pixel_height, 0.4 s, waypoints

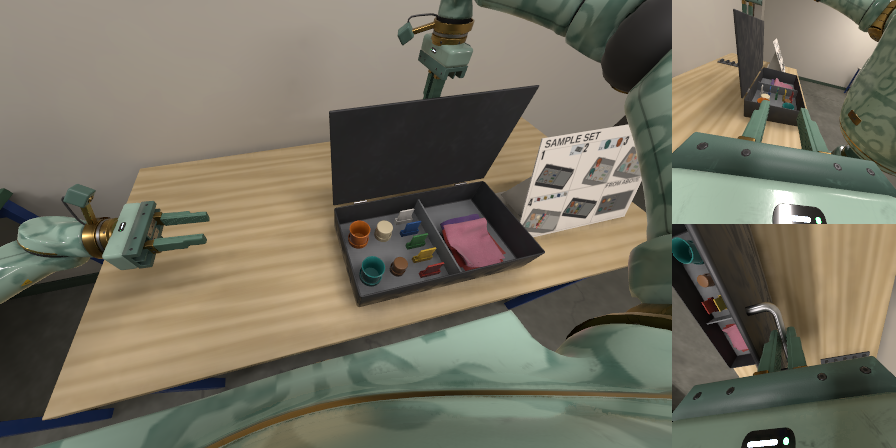R 218 271 534, 2 100 -3, -22 3 98, 10. L -249 339 228, 97 11 21, 22 -1 -98, 40. Base. Head -14 55. Camera 604, 0 82 57, 100 0 0

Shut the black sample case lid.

R435109339500501501497 L199227265 B500500500
